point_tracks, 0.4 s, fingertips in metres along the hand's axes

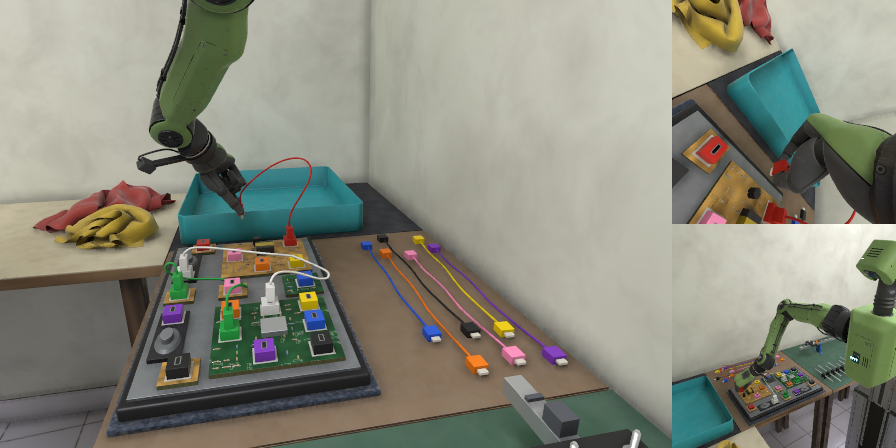R -193 -35 881, 50 80 34, -15 -31 94, 7, tips 13 32 125, 16 62 126, 7 45 63, -10 43 56. Base. Camera 359, -1 -95 -32
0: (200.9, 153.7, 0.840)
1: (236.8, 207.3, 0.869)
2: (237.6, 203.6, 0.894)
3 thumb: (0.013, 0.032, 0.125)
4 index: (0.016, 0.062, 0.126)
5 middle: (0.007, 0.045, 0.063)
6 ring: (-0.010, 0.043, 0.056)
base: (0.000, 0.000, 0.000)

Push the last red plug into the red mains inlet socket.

0: (254.5, 147.5, 0.878)
1: (282.5, 201.4, 0.908)
2: (283.8, 198.2, 0.926)
3 thumb: (0.016, 0.045, 0.121)
4 index: (0.017, 0.049, 0.122)
